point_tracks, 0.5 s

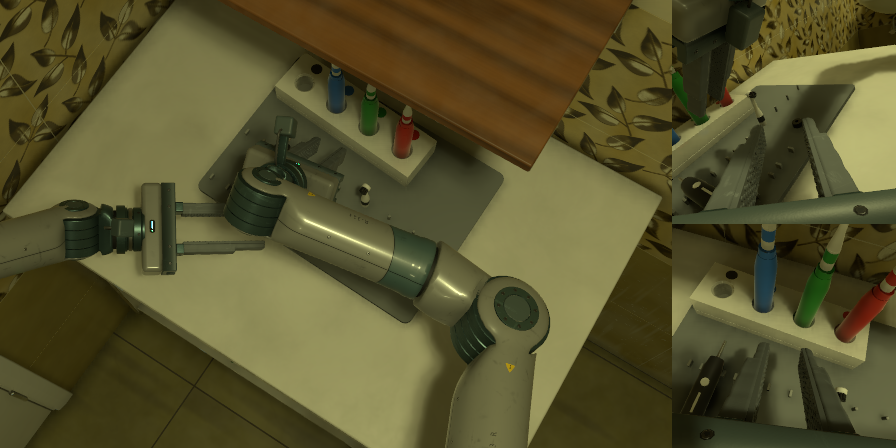R -15 -110 1291, 32 -32 89, 90 39 -19, 32. L -121 7 1274, 97 -1 26, 5 98 -18, 40. Base. Camera 2109, 0 -34 -94
0: (296.7, 171.4, 1.184)
1: (310.0, 144.1, 1.296)
2: (340.7, 156.9, 1.286)
10: (172.6, 228.1, 1.243)
11: (254.9, 247.2, 1.268)
12: (253.5, 207.9, 1.279)
base: (0.000, 0.000, 0.000)

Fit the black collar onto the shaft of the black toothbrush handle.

0: (313.4, 197.2, 1.177)
1: (315.1, 171.7, 1.292)
2: (347.9, 179.8, 1.285)
10: (197.2, 234.6, 1.223)
11: (272.9, 234.0, 1.291)
12: (260.9, 196.4, 1.292)
